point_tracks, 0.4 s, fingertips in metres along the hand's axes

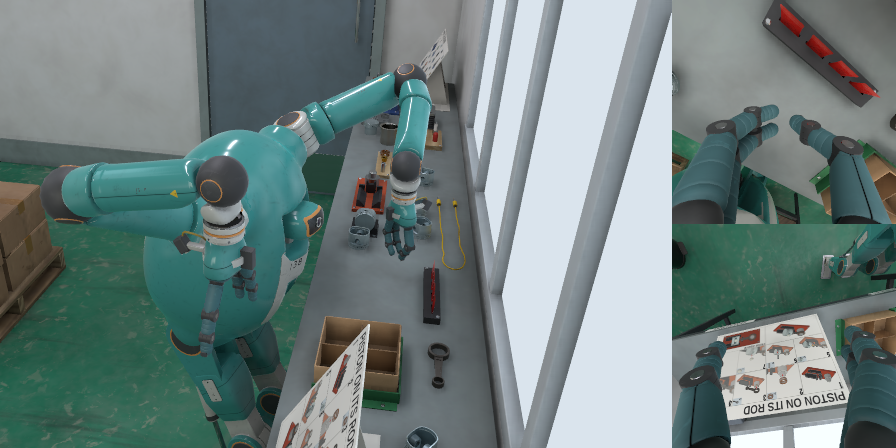R -169 145 1047, -5 87 49, 28 -45 84, 126, tips 0 -75 146, 12 74 147, -12 74 147. L 156 69 1670, -2 86 51, 45 47 -76, 11, tips 0 15 145, 12 -14 147, -12 -14 147. Base. Camera 982, 5 -87 -49
0: (224.1, 250.4, 0.989)
1: (205.6, 344.4, 0.986)
2: (245.2, 290.7, 1.109)
3 thumb: (0.000, -0.075, 0.146)
4 index: (0.012, 0.074, 0.147)
5 middle: (-0.012, 0.074, 0.147)
10: (401.5, 208.5, 1.609)
11: (401.2, 253.7, 1.658)
12: (394.6, 247.4, 1.682)
13 thumb: (0.000, 0.015, 0.145)
14 index: (0.012, -0.014, 0.147)
15 middle: (-0.012, -0.014, 0.147)
base: (0.000, 0.000, 0.000)

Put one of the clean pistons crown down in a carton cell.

0: (224.2, 250.1, 0.989)
1: (205.6, 344.1, 0.986)
2: (245.2, 290.5, 1.109)
10: (409.7, 190.8, 1.696)
11: (408.4, 234.5, 1.744)
12: (405.1, 228.3, 1.771)
13 thumb: (0.000, 0.014, 0.145)
14 index: (0.012, -0.013, 0.147)
15 middle: (-0.012, -0.013, 0.146)
